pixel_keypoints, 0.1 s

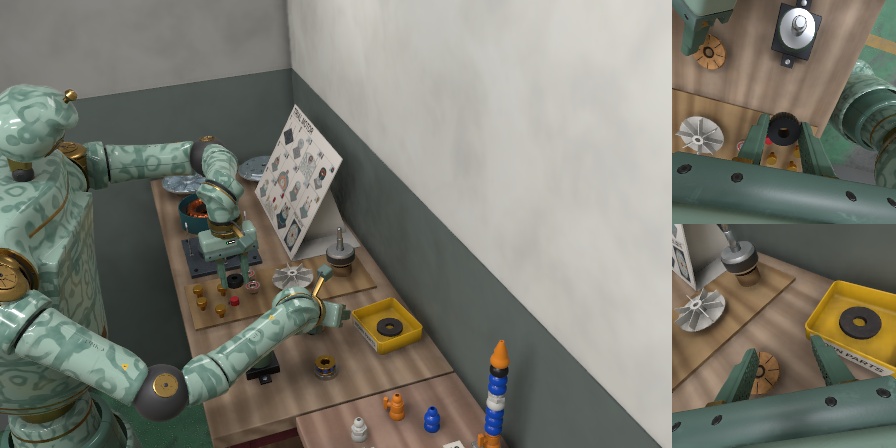R -12 190 1486, 31 12 94, 94 13 -33, 63. L -213 117 1447, 6 86 51, -93 24 -29, 35. Camera 973, -4 -86 -50

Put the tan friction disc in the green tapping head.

R467634498462629497498635504 L391509500388585501409577499
